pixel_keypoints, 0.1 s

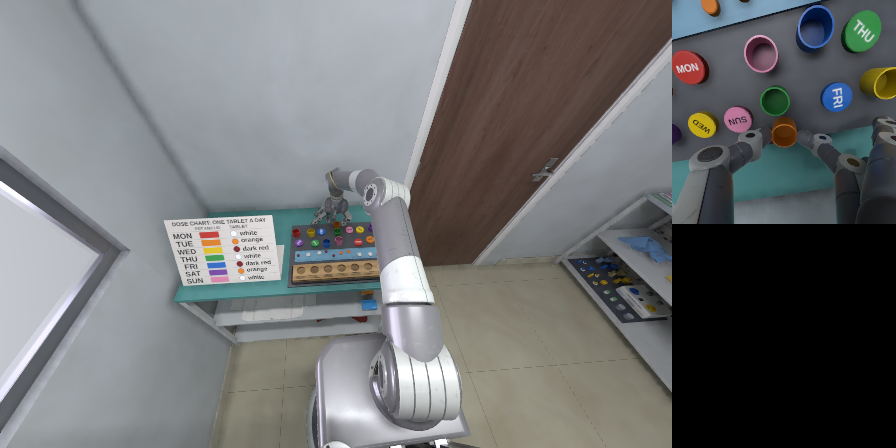R 4 -8 1160, 0 65 76, -98 -15 13, 31, tips 0 -28 175, 30 116 164, 0 27 177, -30 116 164. Base. Camera 920, 0 -65 -76

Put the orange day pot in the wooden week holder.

R500470494504495496496494494t500505498i500492505m500491498r500492505 B500500500
